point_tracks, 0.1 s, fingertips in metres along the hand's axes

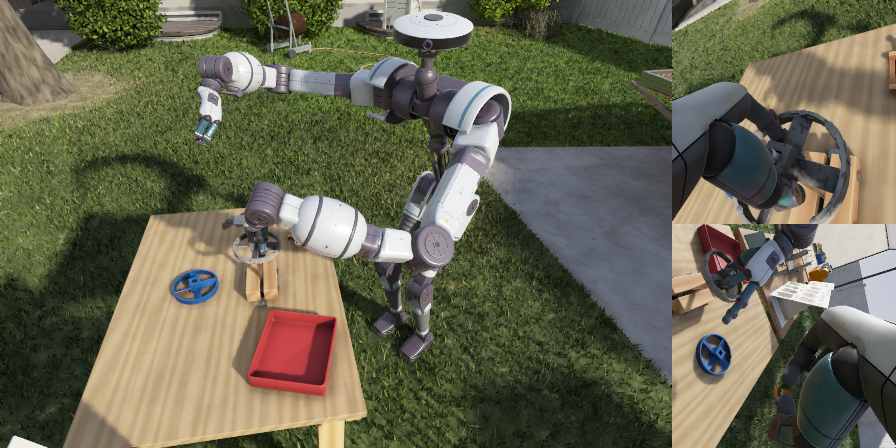R -438 -256 1266, -51 82 26, 38 48 -79, 5, tips 24 39 133, 27 72 136, 9 56 78. L -238 73 1178, 0 81 59, 71 42 -57, 84, tips 24 -32 156, 34 -82 155, 6 -189 126. Base. Camera 1786, 1 -81 -59
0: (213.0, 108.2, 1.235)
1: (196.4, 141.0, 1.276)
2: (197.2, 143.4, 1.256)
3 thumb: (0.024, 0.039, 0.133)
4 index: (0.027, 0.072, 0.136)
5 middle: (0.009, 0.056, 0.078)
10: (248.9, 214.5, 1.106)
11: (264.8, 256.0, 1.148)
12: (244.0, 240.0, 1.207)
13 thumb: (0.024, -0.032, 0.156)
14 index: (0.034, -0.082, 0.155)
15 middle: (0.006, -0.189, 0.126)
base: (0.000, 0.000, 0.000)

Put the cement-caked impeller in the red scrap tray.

0: (213.6, 107.9, 1.236)
1: (197.1, 140.8, 1.274)
2: (197.7, 142.8, 1.259)
3 thumb: (0.025, 0.047, 0.130)
4 index: (0.028, 0.063, 0.131)
10: (248.6, 211.5, 1.100)
11: (262.9, 252.0, 1.147)
12: (245.0, 238.3, 1.197)
13 thumb: (0.027, -0.052, 0.152)
14 index: (0.031, -0.063, 0.148)
